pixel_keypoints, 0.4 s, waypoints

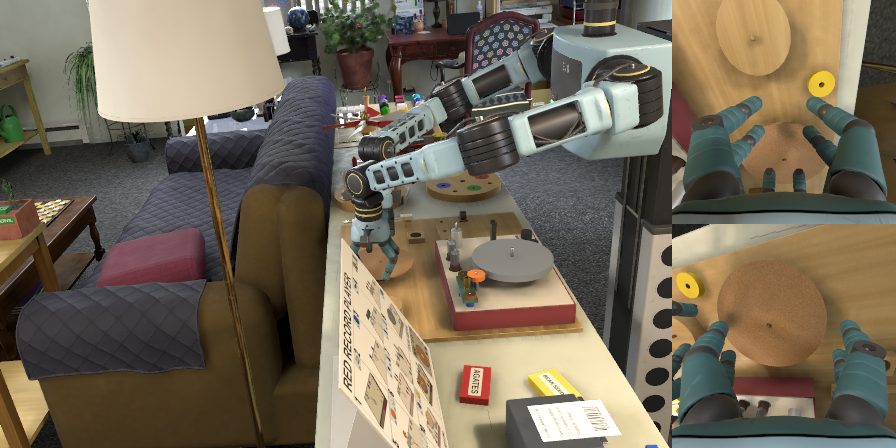R 110 37 1534, 6 96 27, 21 -28 94, 112, tips 19 -66 131, 19 66 131, -19 66 131, -19 -66 131. L 85 105 1417, 10 91 41, -98 1 22, 45, tips 18 31 131, 19 -30 131, -19 -31 131, -19 30 131. Base. Camera 772, -10 -90 -42

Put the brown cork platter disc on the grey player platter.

R541456503t500500500i500500500m500500500r500500500 L532503503521574503553574502i500500500m500500500r500500500
